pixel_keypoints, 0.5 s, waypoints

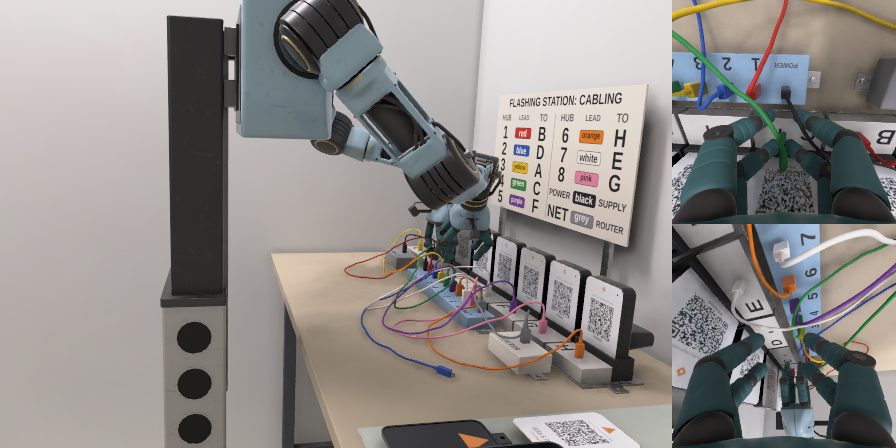R 290 58 1290, 0 76 65, -100 -5 6, 39, tips 19 -28 131, 19 28 131, -19 27 131, -19 -27 131. L 273 77 1483, -3 99 13, -21 -14 97, 17, tips 19 17 131, 19 -17 131, -19 -11 129, -19 7 129. Base. Camera 407, 3 -98 -18

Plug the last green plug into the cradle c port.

R633475500636538500614536500t500500500i500500500m500501500r500500500 L607480502603547498608550498i500500500m500534476r500466474 B500500500
